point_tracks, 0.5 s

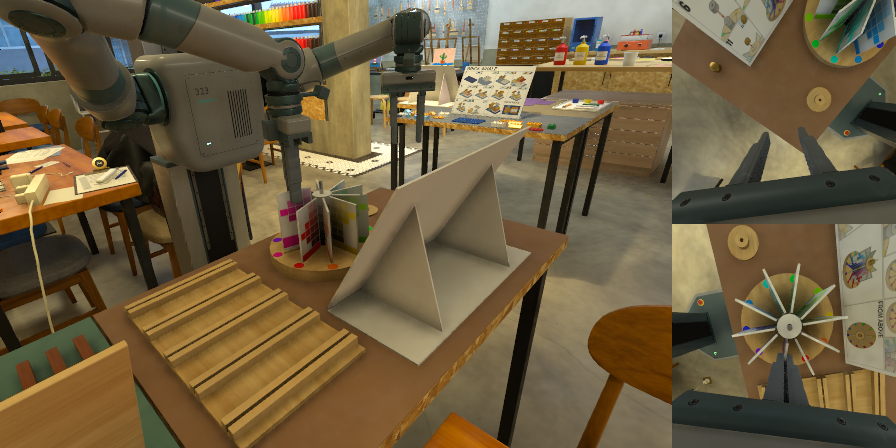R -85 -58 793, 6 90 43, 46 36 -81, 3. L 187 -228 1020, 6 90 43, -100 5 2, 52. Base. Camera 431, -6 -90 -43
0: (287.4, 136.9, 0.742)
1: (291.8, 193.3, 0.802)
2: (295.9, 196.6, 0.784)
10: (406.5, 89.5, 0.968)
11: (391.9, 137.8, 1.021)
12: (419.0, 136.3, 1.019)
base: (0.000, 0.000, 0.000)

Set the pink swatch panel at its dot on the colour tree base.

0: (287.8, 143.3, 0.747)
1: (292.4, 199.1, 0.806)
2: (296.0, 202.1, 0.790)
10: (406.5, 89.5, 0.968)
11: (391.9, 137.8, 1.021)
12: (419.1, 136.3, 1.019)
